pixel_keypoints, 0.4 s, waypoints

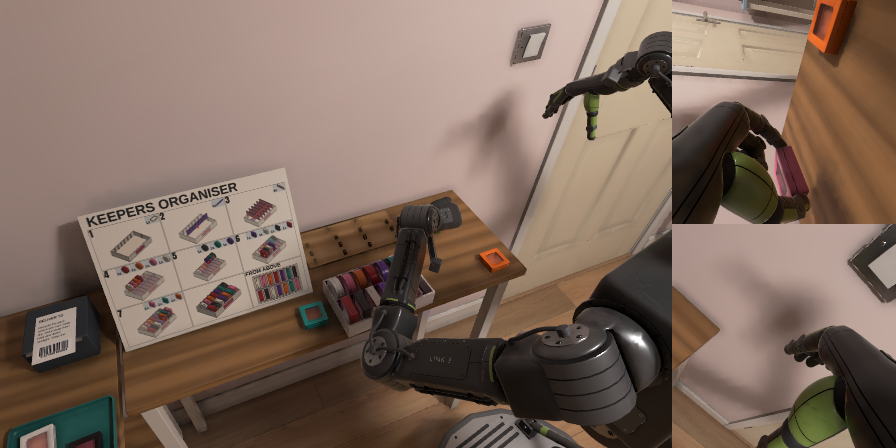R 544 -234 1032, 1 73 69, -54 -58 61, 96, tips 15 -12 123, 21 106 124, 4 106 125, -13 107 122, -28 104 102. L 254 2 1130, -11 11 99, -96 25 -14, 32, tips 15 -14 124, 15 -78 125, 7 -44 65, -10 -41 58, -21 -41 53. Base. Camera 1621, -1 -73 -69

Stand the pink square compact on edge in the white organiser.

R750276500752366500710334500 L611485458590510460603499460t501485498i501515498m500499498r499499499l500499498 B500500500
